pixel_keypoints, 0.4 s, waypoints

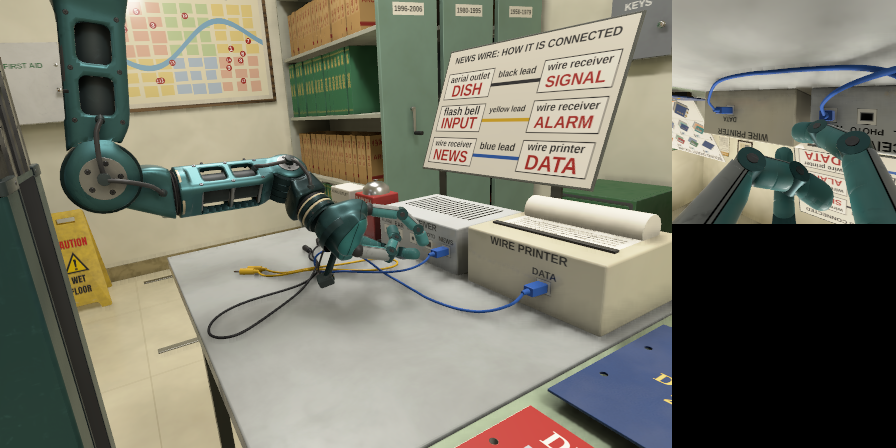R 125 42 659, 95 30 10, 13 -66 74, 27, tips 0 30 106, 15 9 152, -15 9 152. Base. Camera 298, -8 -96 -27

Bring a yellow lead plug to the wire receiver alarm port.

R501412459575462461575437458t500500500i500500500m500500499 B500500500
